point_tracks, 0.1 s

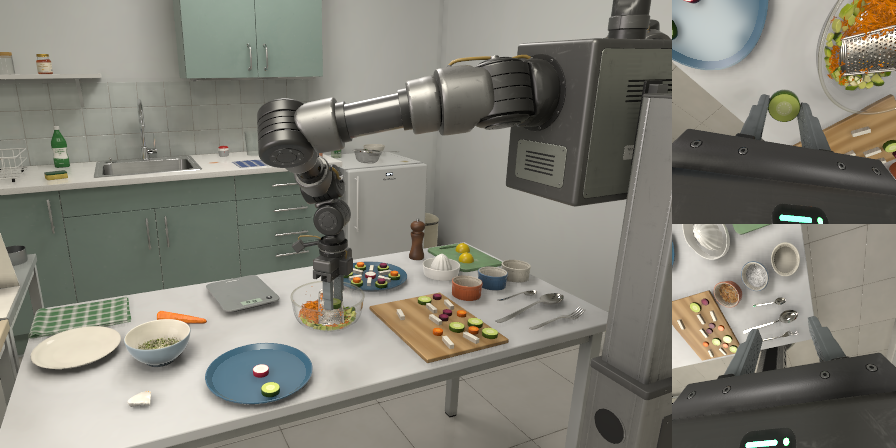R 593 -158 1520, 1 96 29, 93 -11 34, 60. L -6 183 1224, 1 96 29, 47 -26 84, 38. Base. Camera 665, -1 -96 -29
0: (539.6, 128.7, 1.485)
1: (524.3, 170.7, 1.506)
2: (546.0, 168.7, 1.534)
10: (331.9, 252.5, 1.189)
11: (338.1, 295.2, 1.249)
12: (326.8, 304.6, 1.200)
base: (0.000, 0.000, 0.000)

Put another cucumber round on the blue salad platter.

0: (539.6, 128.6, 1.485)
1: (524.3, 170.7, 1.506)
2: (546.0, 168.6, 1.534)
10: (317.5, 266.3, 1.154)
11: (323.5, 309.8, 1.213)
12: (313.4, 319.7, 1.166)
